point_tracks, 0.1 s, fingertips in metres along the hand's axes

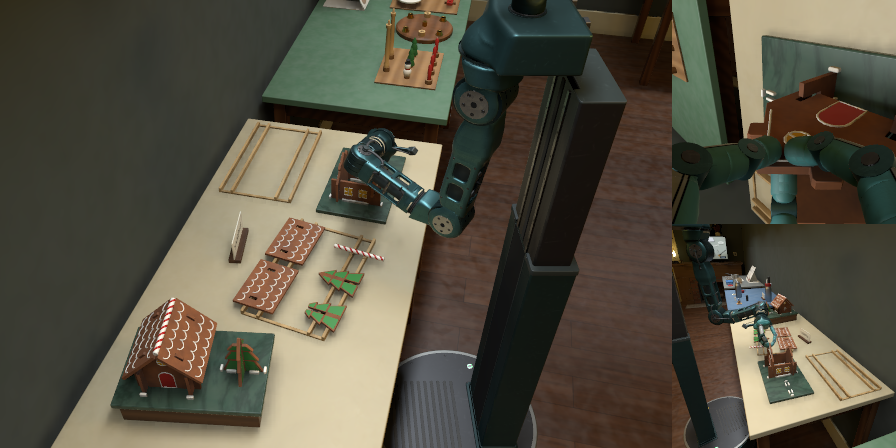R 123 -200 1861, 9 5 99, -63 78 2, 7, tips 0 -11 149, 8 5 149, -12 7 151. Base. Camera 1284, 0 -74 -68
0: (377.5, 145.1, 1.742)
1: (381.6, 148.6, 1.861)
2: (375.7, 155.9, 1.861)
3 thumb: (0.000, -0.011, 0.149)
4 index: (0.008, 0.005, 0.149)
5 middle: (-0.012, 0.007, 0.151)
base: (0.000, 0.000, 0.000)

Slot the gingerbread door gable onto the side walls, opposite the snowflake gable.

0: (377.7, 145.8, 1.743)
1: (381.1, 150.1, 1.862)
2: (376.5, 155.7, 1.862)
3 thumb: (0.000, -0.010, 0.148)
4 index: (0.004, 0.002, 0.146)
5 middle: (-0.003, 0.001, 0.146)
